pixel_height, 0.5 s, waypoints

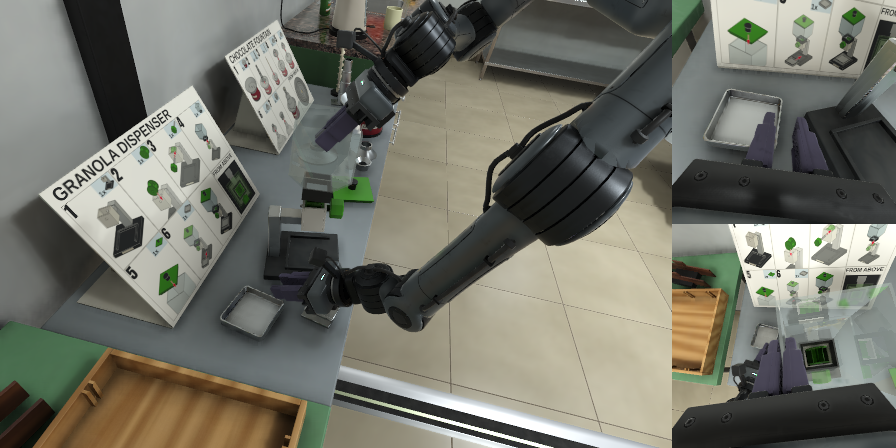R 17 318 574, -63 77 -7, -3 6 100, 7. L -41 604 483, -81 48 34, 39 0 92, 24. Base. Camera 667, 7 66 75, 99 -11 0

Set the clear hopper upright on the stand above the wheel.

R324143340501500500493 L282285063 B500500500
